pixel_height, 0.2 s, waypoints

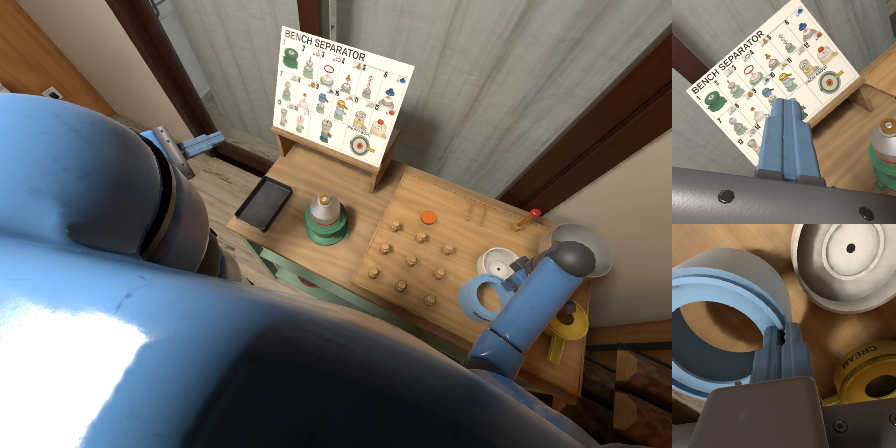R 486 749 182, 2 100 1, 84 -2 54, 4. L -236 398 383, 71 21 67, 39 67 -63, 0. Base. Camera 882, 0 90 44, 100 0 0

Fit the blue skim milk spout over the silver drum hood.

R502273167508499495496 L215138483500500500501 B500500500
